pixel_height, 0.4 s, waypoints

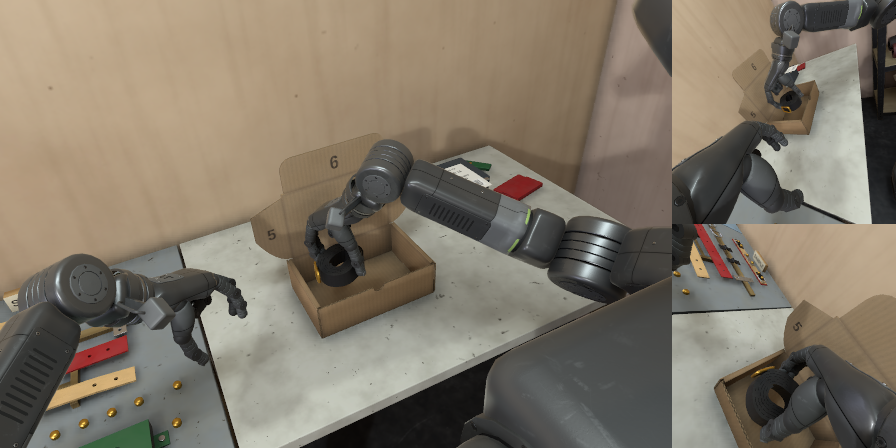R -56 544 657, 1 100 0, -81 1 58, 66, tips 15 -8 124, 24 74 126, 6 73 126, -10 43 56, -22 42 51. L -211 499 463, 20 98 5, -46 14 -88, 67, tips 15 -6 124, 24 -88 126, 6 -88 125, -10 -40 66, -21 -39 60. Base. Camera 658, -6 58 81, 100 10 0

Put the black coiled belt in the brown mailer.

R334258114500500501485t501517503i500492499m499492498r500500500l500500500 L219331159500500500500t500499500i500500500m500500500r500500500l500500500 B500500500
